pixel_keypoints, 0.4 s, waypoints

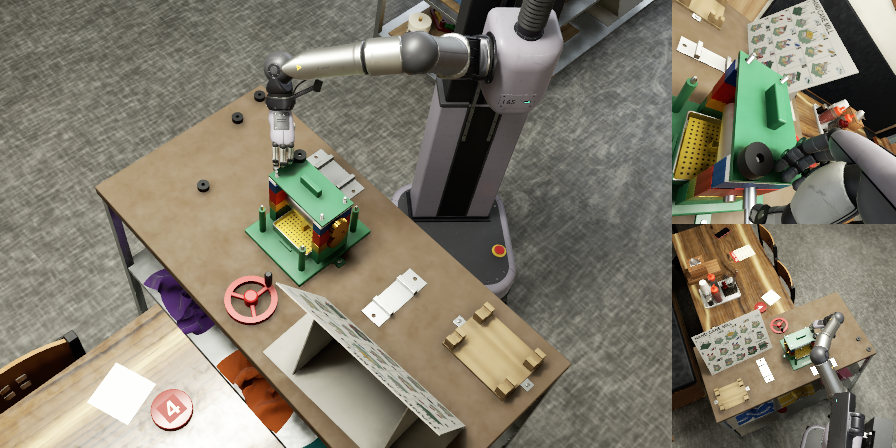R -111 -157 1821, -5 53 84, 5 84 -53, 34, tips 13 16 105, 18 63 105, 3 63 105, -11 63 102. Base. Camera 1646, 6 -54 -84

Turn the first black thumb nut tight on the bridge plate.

R480355496478391496480417498t500501500i500499500m500499500r500500500 B500500500
